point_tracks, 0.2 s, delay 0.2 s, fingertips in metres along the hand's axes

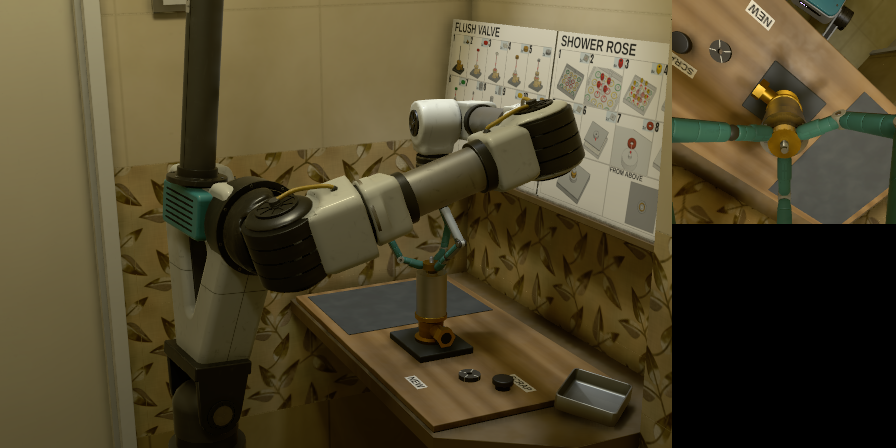R 175 100 1747, 2 96 28, -51 -23 83, 26, tips 0 -18 167, 17 10 167, -17 10 167. Camera 727, -2 -96 -27
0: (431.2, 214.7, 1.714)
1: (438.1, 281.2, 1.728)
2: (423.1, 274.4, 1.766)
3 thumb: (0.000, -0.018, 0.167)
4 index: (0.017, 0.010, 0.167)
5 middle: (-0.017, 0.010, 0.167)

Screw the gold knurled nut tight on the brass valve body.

0: (431.5, 214.7, 1.714)
1: (437.6, 281.6, 1.726)
2: (424.1, 274.0, 1.767)
3 thumb: (0.000, -0.020, 0.167)
4 index: (0.018, 0.011, 0.167)
5 middle: (-0.018, 0.011, 0.167)
